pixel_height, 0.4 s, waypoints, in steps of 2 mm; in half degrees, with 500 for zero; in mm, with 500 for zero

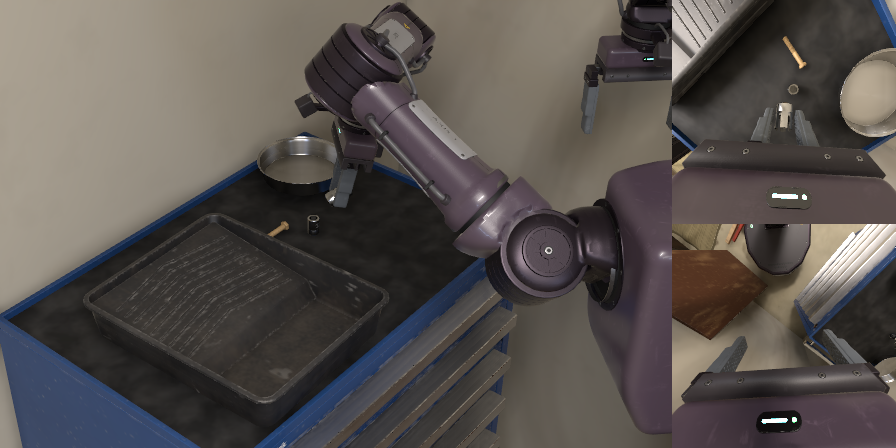R 412 763 1334, 0 100 0, -99 0 -10, 110. L 16 954 1440, -21 98 -3, -14 0 99, 30. Camera 1998, 1 58 82, 100 -1 0

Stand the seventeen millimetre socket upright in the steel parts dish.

R630120617500500500500 L326174522512460464470
